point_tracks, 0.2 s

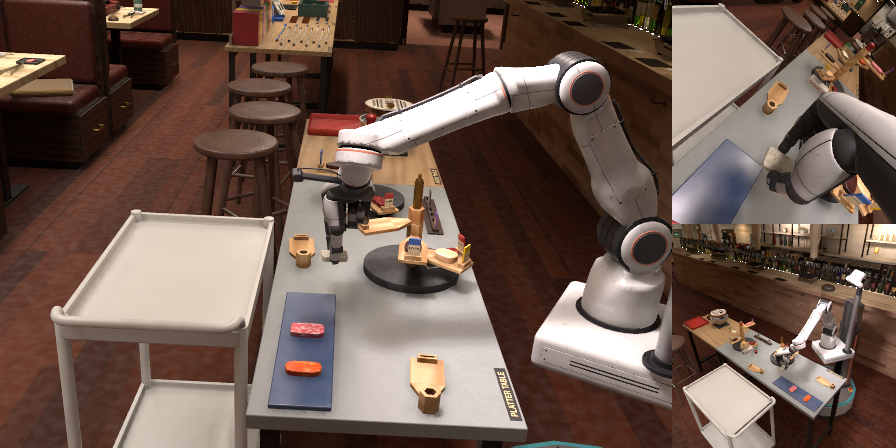R -5 53 1569, -5 93 37, -11 -37 92, 18, tips 22 38 177, 22 92 178, 9 63 91, -14 61 81, -31 58 74. Base. Camera 789, 5 -92 -39
0: (335.5, 194.8, 1.525)
1: (333.5, 251.7, 1.552)
2: (331.5, 244.3, 1.587)
3: (0.022, 0.038, 0.177)
4: (0.022, 0.092, 0.178)
5: (0.009, 0.063, 0.091)
6: (-0.014, 0.061, 0.081)
7: (-0.031, 0.058, 0.074)
base: (0.000, 0.000, 0.000)

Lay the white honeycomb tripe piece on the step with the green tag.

0: (345.3, 172.3, 1.537)
1: (343.3, 227.6, 1.572)
2: (341.4, 223.4, 1.594)
3: (0.022, 0.045, 0.175)
4: (0.022, 0.086, 0.177)
7: (-0.030, 0.058, 0.075)
